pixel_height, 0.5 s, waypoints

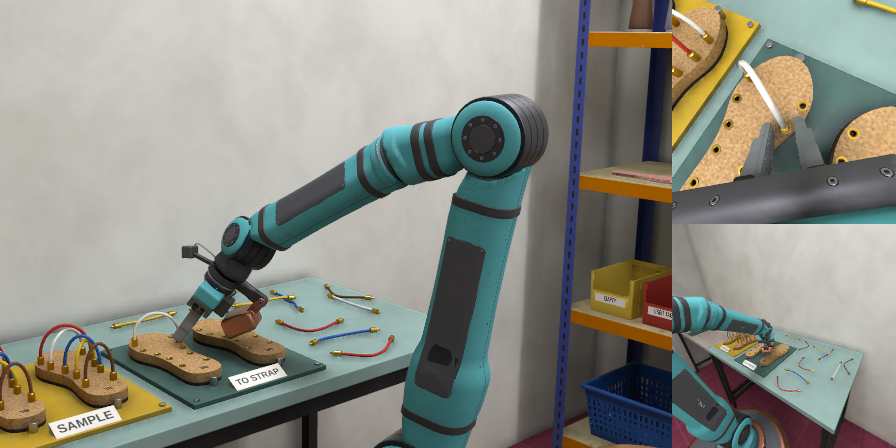R -291 572 1662, -59 80 6, 11 1 99, 24. Camera 627, 0 21 98, 100 -1 0

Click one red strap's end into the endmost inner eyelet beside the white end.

R191323069499495493500
